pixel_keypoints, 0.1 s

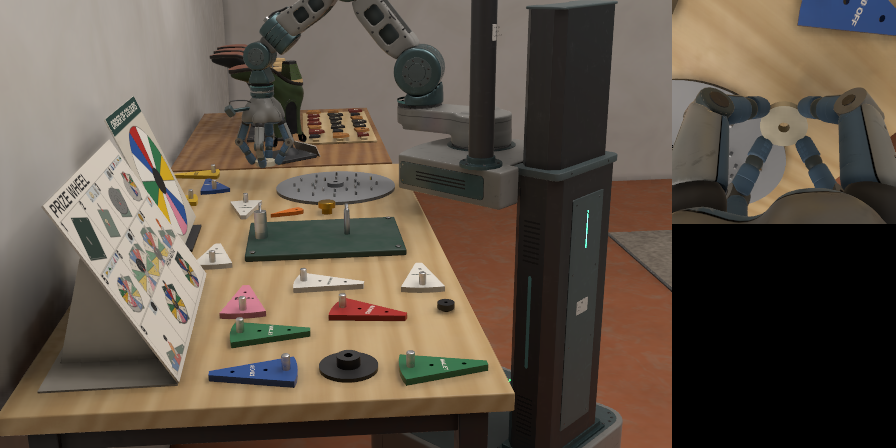R -181 -169 2146, 2 95 31, 13 -31 94, 47, tips 0 -33 157, 33 0 157, 0 33 157, -33 0 157. Base. Camera 552, -3 -95 -30

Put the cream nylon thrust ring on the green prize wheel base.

R436335473435409476440402470t500507498i489500496m500488496r513500496 B500500500
